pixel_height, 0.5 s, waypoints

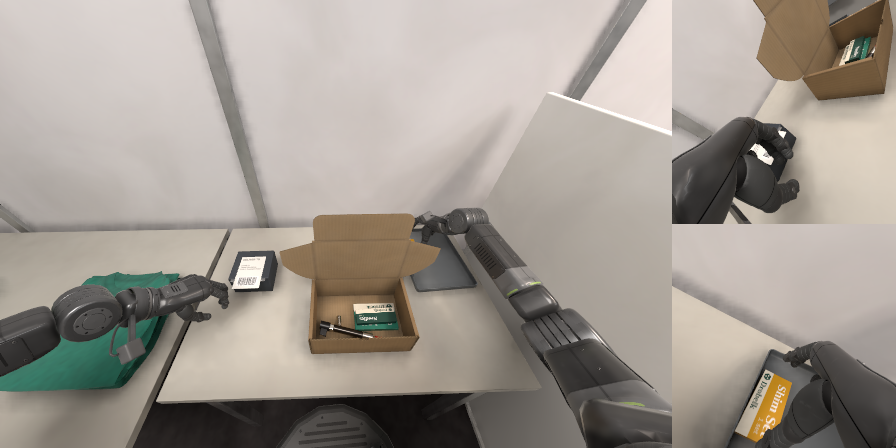R 280 578 546, -26 97 0, -5 -1 100, 96, tips 15 -13 123, 23 105 124, 6 107 125, -10 40 66, -22 39 59. L -295 522 260, 12 98 13, -67 17 -72, 26, tips 15 -26 124, 24 -67 125, 6 -67 125, -10 -40 66, -22 -39 59. Base. Camera 644, 0 68 74, 100 0 0

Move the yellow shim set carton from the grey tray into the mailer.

R410248017502501488500t500501500i500499500m500500500r500500500l500500500 L214308122500500500501t501500500i500500500m500500500r500500500l500500500
